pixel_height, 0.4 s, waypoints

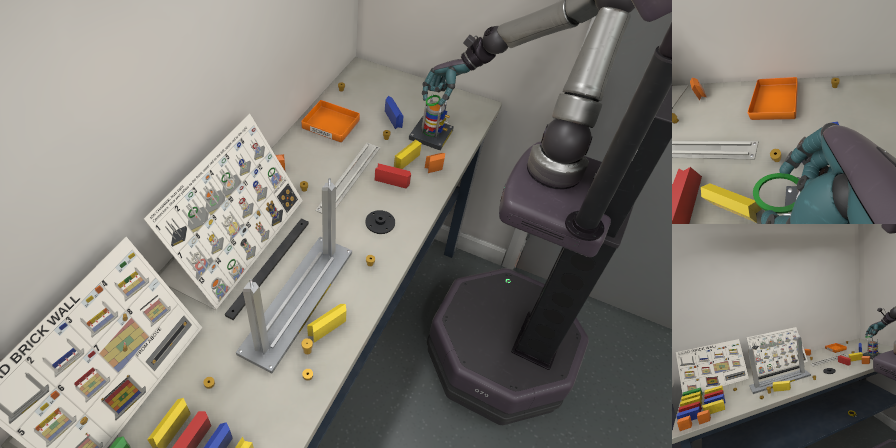R 295 1089 1424, -33 75 -58, -76 16 63, 24, tips 15 20 124, 15 73 125, 6 43 73, -9 41 65, -22 39 59. Base. Camera 1258, 0 76 65, 100 0 0

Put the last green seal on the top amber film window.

R437093156495504501498t500501500i500498500m500500499r500500500l500500500
